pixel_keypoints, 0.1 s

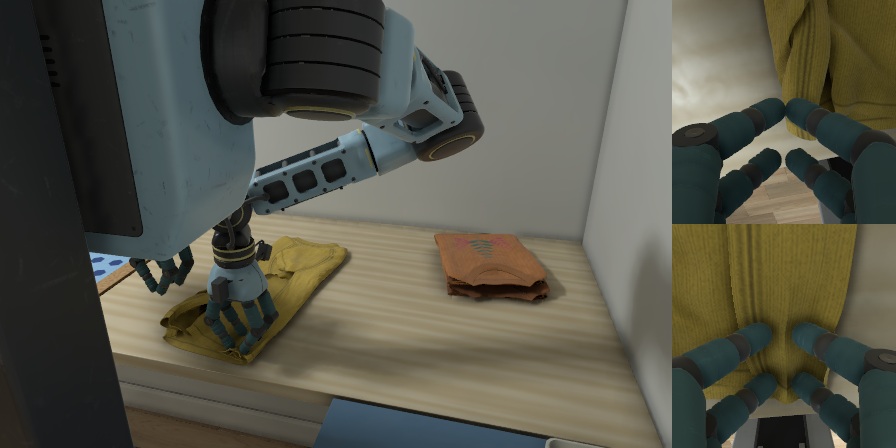R -143 176 758, 2 93 38, 92 13 -36, 12, tips 19 -15 130, 19 13 130, -19 13 130, -19 -13 130. L -277 93 798, 2 93 38, 86 18 -48, 0, tips 19 8 131, 19 -7 131, -19 -9 130, -19 9 130. Base. Camera 465, -2 -93 -38

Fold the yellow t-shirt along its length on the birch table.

R400565500398664501417671499t500500500i500500500m500500500r500499500 L321486498343593489321583507t500516500i500482500m500485501r500515501 B500500500
